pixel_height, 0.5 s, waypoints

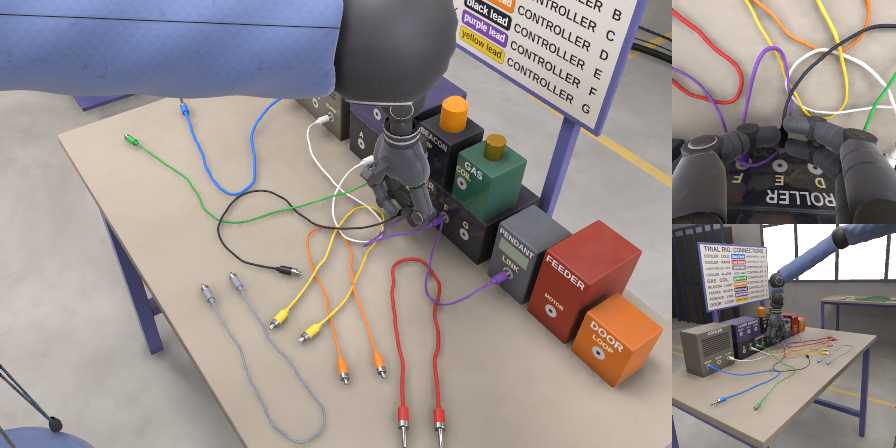R 121 828 868, 8 100 6, -58 -1 81, 4, tips 0 -16 159, 15 8 161, -15 12 161. Base. Camera 874, 0 70 71, 100 0 0

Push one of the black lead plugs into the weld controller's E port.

R405209045499498500496t500510494i500492495m500490495 B500500500
